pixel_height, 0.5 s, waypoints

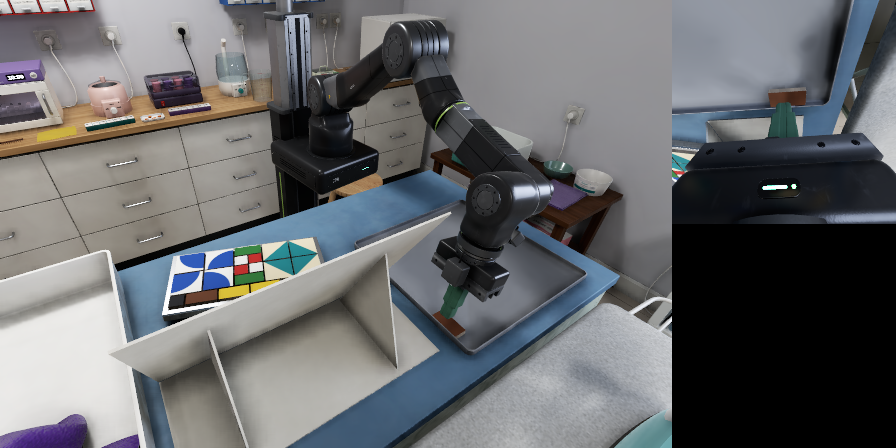R 204 497 431, -18 98 -10, 54 1 -84, 0. Base. Camera 541, 0 58 81, 100 -1 0

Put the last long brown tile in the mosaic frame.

R449313041499502499500 B500500500
